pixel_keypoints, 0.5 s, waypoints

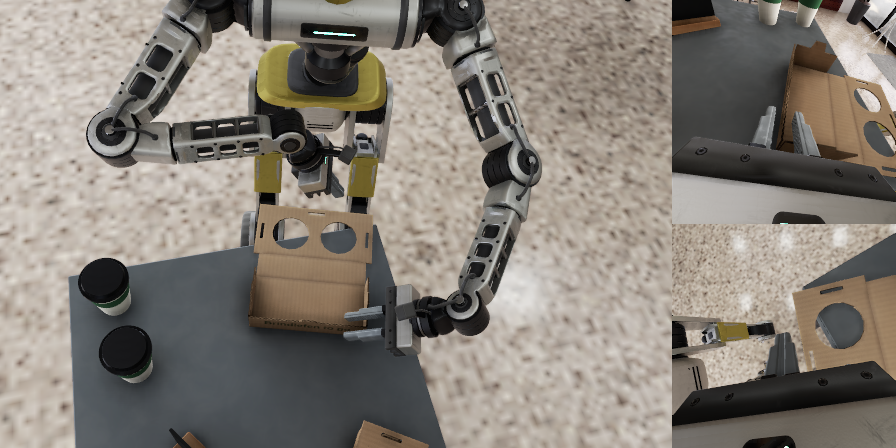R 3 -67 1244, 42 45 79, -5 88 -48, 0. L 29 181 1097, -89 18 41, 5 -87 49, 24. Base. Camera 1085, 9 -50 -86

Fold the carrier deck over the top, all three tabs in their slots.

R472427537498466533497479533 L579639500516642495515659506 B500500500
